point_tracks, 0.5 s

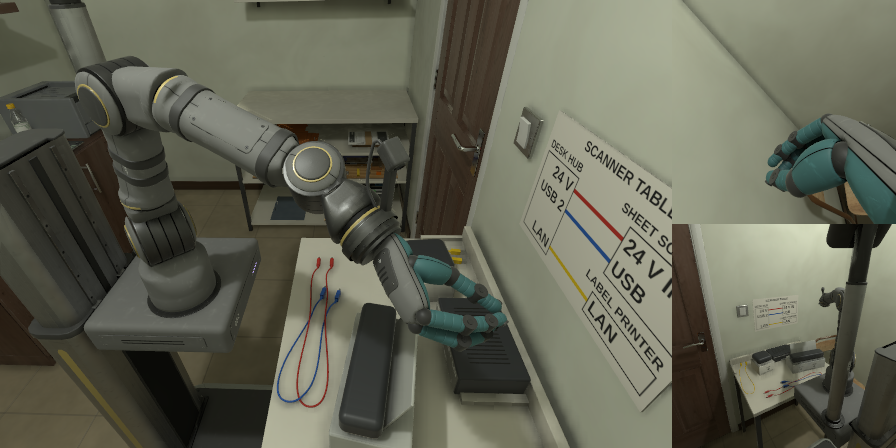R 140 80 322, 96 26 3, -21 82 -54, 2, tips 12 32 104, 20 47 105, 5 47 105. Base. Camera 1494, -2 -81 -59
0: (362.2, 277.1, 0.318)
1: (488.3, 300.0, 0.328)
2: (489.0, 322.7, 0.316)
3: (0.012, 0.032, 0.104)
4: (0.020, 0.047, 0.105)
5: (0.005, 0.047, 0.105)
base: (0.000, 0.000, 0.000)

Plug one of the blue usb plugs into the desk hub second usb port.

0: (449.4, 290.5, 0.481)
1: (504.2, 324.3, 0.525)
2: (501.7, 338.1, 0.515)
5: (0.005, 0.046, 0.106)
